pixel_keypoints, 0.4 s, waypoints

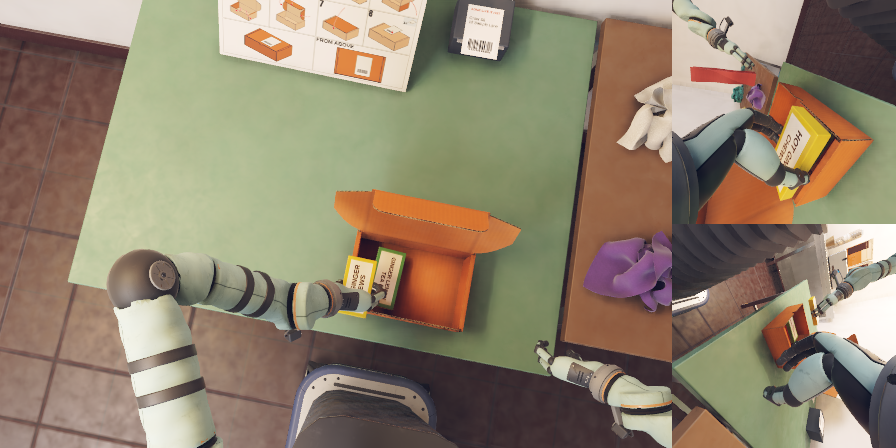R 408 235 1216, 9 -27 96, -98 -19 4, 34, tips 13 16 104, 18 62 106, 4 63 105. L 42 121 1251, 9 -26 96, -98 -21 4, 50, tips 13 -6 105, 18 -69 105, 3 -69 105. Base. Camera 2160, 0 -18 -98

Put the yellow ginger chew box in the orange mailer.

R735737500735693500704684500t500500500i500500500m500500500 L604624508586583507614593508t501474496i499516497m500510498 B500500500
